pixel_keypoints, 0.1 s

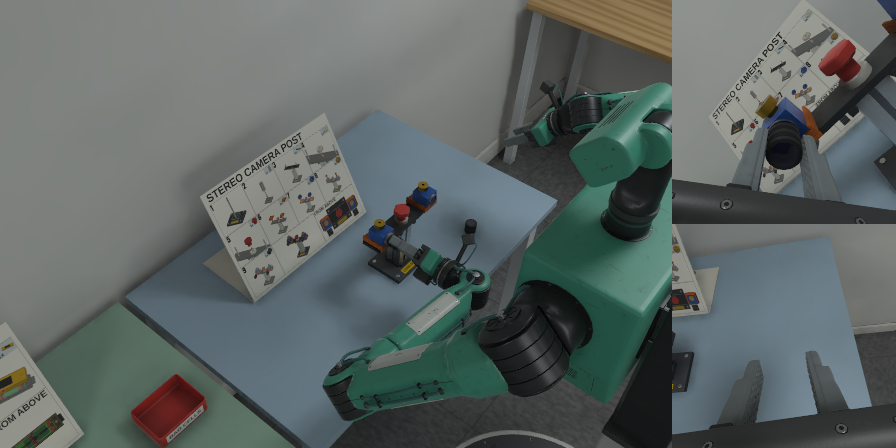R 445 -218 1872, -60 16 78, 59 -57 57, 40. L 142 46 1733, -76 -47 46, 34 32 88, 29. Base. Camera 1444, 0 -70 -71

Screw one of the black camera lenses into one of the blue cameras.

R716350500 L602567500561533493560525508 B500500500
